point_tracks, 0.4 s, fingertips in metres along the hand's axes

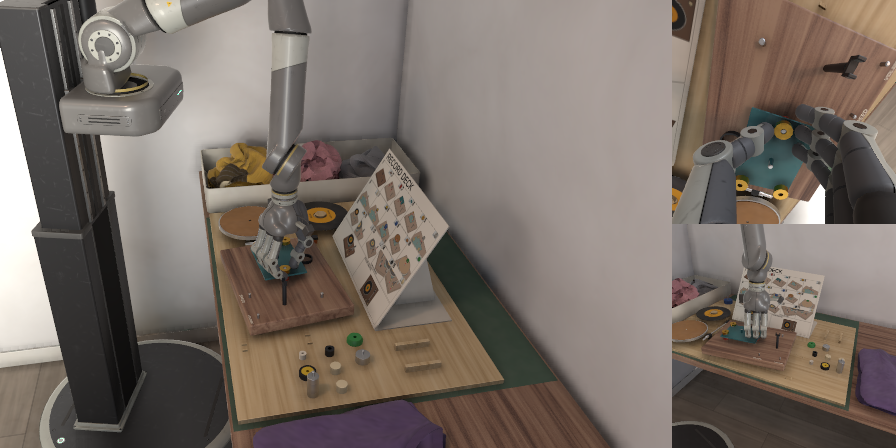R -124 97 1546, -4 87 50, -80 27 -53, 28, tips 0 -26 176, 30 23 177, 0 25 178, -30 23 177. Base. Camera 959, 3 -86 -50
0: (283.7, 219.9, 1.486)
1: (292.2, 259.9, 1.559)
2: (275.5, 265.9, 1.533)
3 thumb: (0.000, -0.026, 0.176)
4 index: (0.030, 0.023, 0.177)
5 middle: (0.000, 0.025, 0.178)
6 ring: (-0.030, 0.023, 0.177)
base: (0.000, 0.000, 0.000)

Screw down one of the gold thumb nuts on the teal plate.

0: (283.8, 219.4, 1.487)
1: (286.0, 257.2, 1.567)
2: (282.2, 267.9, 1.525)
4 index: (0.030, 0.024, 0.178)
5 middle: (0.000, 0.024, 0.179)
6 ring: (-0.030, 0.025, 0.178)
